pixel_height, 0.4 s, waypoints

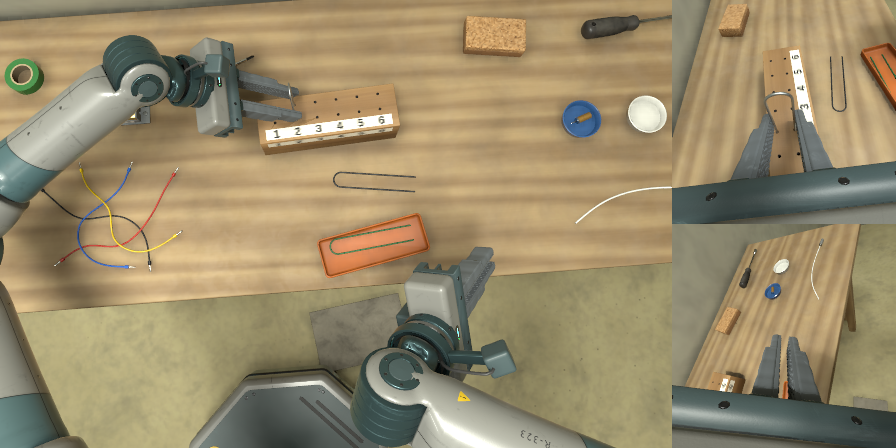R 190 695 51, 53 66 54, 22 51 -83, 9. L -73 841 317, 70 71 10, 14 0 -99, 29. Camera 956, 0 99 14, 100 0 0

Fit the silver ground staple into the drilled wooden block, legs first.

R481261260500500500501 L290089174500500500471
